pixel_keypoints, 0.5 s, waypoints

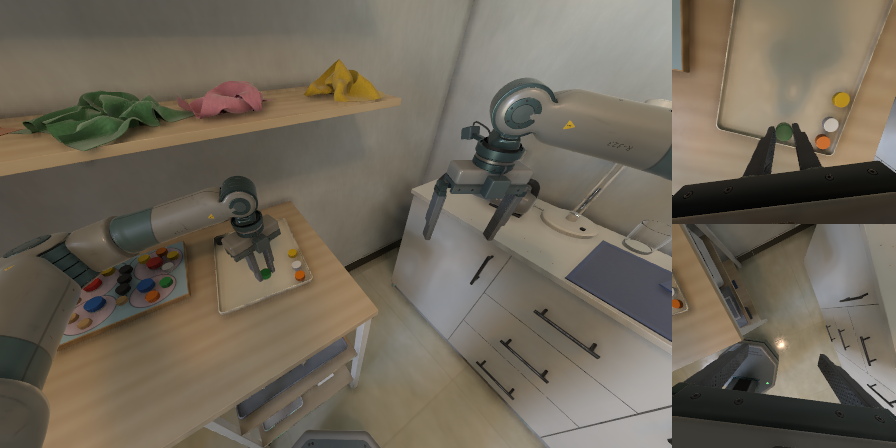R 277 21 507, 0 76 65, 100 1 -1, 128. L -204 138 644, 0 76 65, 66 -49 57, 31. Base. Camera 585, 0 -76 -65

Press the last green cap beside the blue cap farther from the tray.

R642444499588512499653513499 L329547431354587428348595449 B500500500
